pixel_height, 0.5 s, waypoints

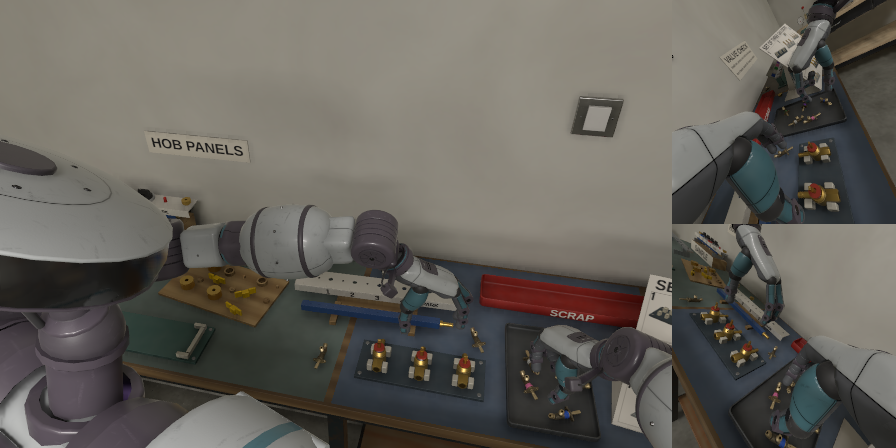R 371 857 656, -8 99 9, -19 -11 98, 28, tips 21 24 153, 22 91 155, 9 54 93. L 172 829 783, 1 100 1, -98 1 -18, 94, tips 21 -2 153, 33 -116 155, 9 -119 154. Base. Camera 954, -2 59 81, 100 3 0

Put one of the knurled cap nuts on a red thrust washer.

R545378098500500500499t500501500i500499500m500499499 L371298124500482500466t500481500i500515500m500521500
